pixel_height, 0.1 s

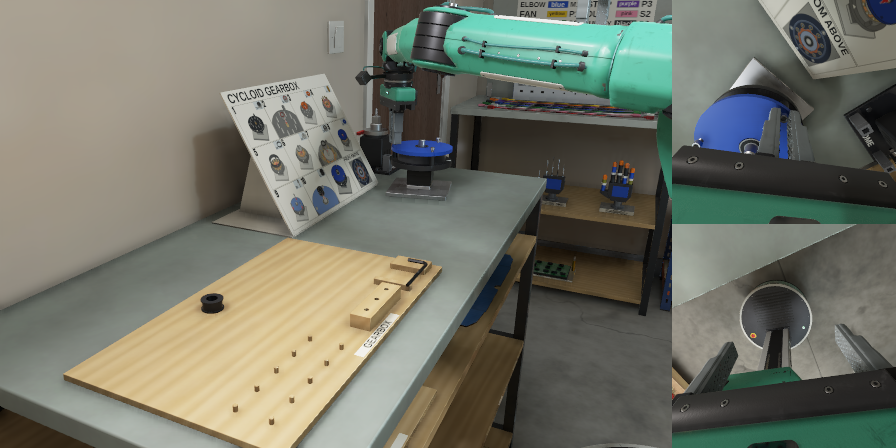R 499 26 1221, -1 100 -1, 62 1 78, 110. L 140 277 1390, -1 100 0, -26 0 96, 9. Base. Camera 403, 0 33 94, 100 0 0

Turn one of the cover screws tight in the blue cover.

R590027377 L395138125499559500491 B500500500
